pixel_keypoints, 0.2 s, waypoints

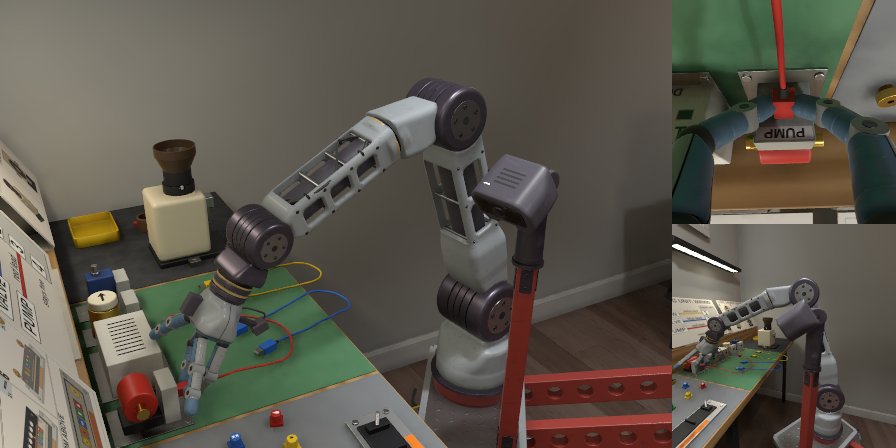R -238 233 1029, -50 86 10, 45 36 -82, 11, tips 19 -13 146, 18 13 145, -18 104 128, -18 -103 129. Base. Camera 698, -1 -91 -42

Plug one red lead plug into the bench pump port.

R380629499337716508346744491t500485499i500508499m500499500r500499499 B500500500
